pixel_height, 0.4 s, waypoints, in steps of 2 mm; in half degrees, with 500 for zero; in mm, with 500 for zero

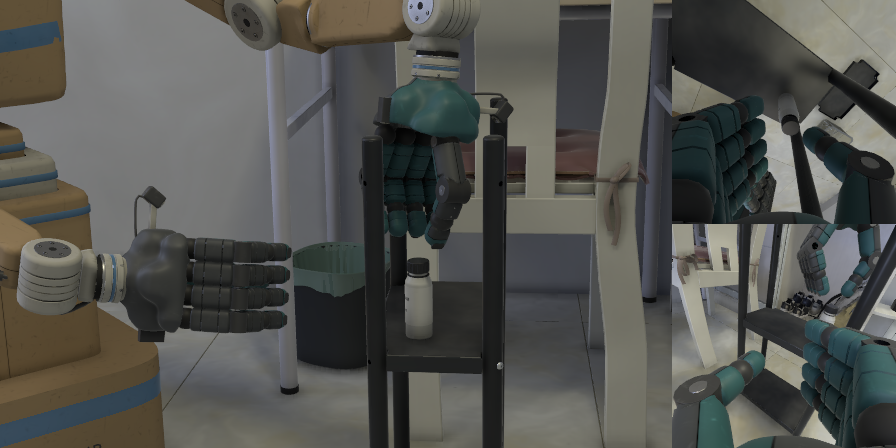R -112 437 1375, 92 17 35, 38 -18 -91, 46, tips 0 -37 180, 43 34 184, 14 34 184, -14 34 184, -43 34 184. L 97 360 1366, -11 99 -11, 43 -6 -90, 44, tips 0 37 180, 43 -33 184, 14 -33 184, -14 -33 184, -43 -33 184. Camera 862, -1 25 97, 100 3 0

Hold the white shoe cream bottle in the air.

R259282212500500500499t500500500i500500500m500500500r500500500l500500500 L423249234501498499491t500492499i500505499m500505499r500505499l500505499
